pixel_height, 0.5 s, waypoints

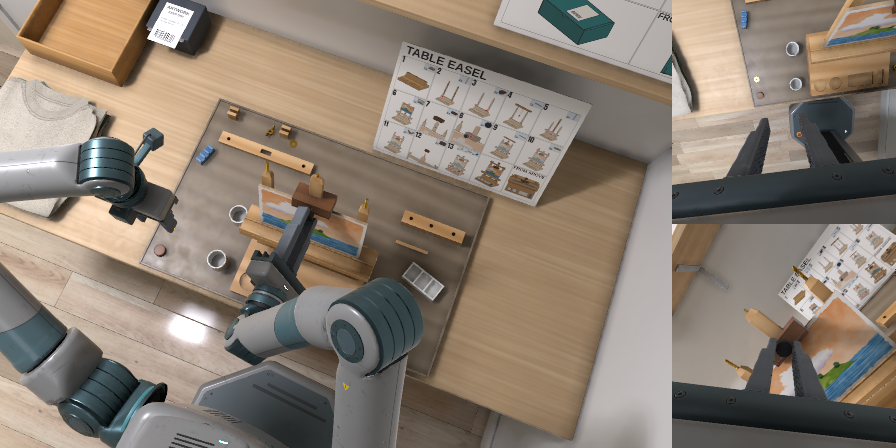R -58 1148 346, 35 23 91, 39 85 -37, 23. L -325 1089 327, 0 100 0, 93 0 -37, 44. Camera 1455, 0 96 28, 100 0 0

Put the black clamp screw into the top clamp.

R306214305500500500490 L156219366500500500500
